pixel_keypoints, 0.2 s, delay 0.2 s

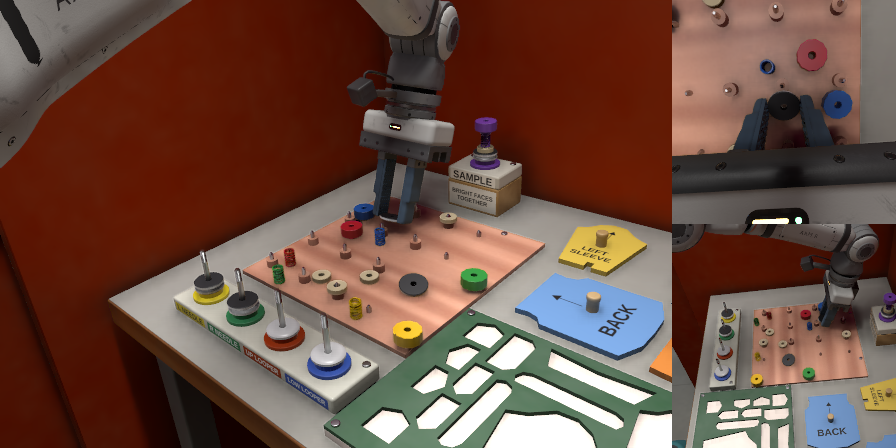R 74 -18 782, -14 96 24, -70 -27 66, 31. Base. Camera 368, -9 -89 -45

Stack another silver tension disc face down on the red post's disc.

R551290414553448428526437424 B500500500
